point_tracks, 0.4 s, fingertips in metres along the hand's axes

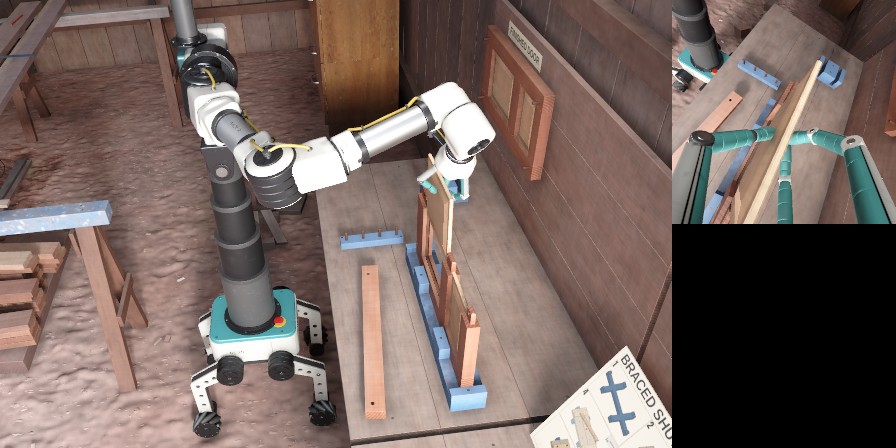R 246 -80 1447, -1 31 95, 99 -11 4, 8, tips 0 -18 198, 5 5 196, -5 5 197. Base. Camera 1972, -5 -78 -62
0: (451.3, 167.2, 1.333)
1: (435.8, 188.7, 1.446)
2: (447.8, 187.3, 1.448)
3 thumb: (0.000, -0.018, 0.198)
4 index: (0.005, 0.005, 0.196)
5 middle: (-0.005, 0.005, 0.197)
base: (0.000, 0.000, 0.000)

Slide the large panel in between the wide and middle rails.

0: (450.8, 195.3, 1.363)
1: (432.3, 211.8, 1.478)
2: (450.1, 209.7, 1.479)
3 thumb: (-0.001, 0.017, 0.183)
4 index: (0.002, -0.017, 0.190)
5 middle: (0.004, -0.018, 0.188)
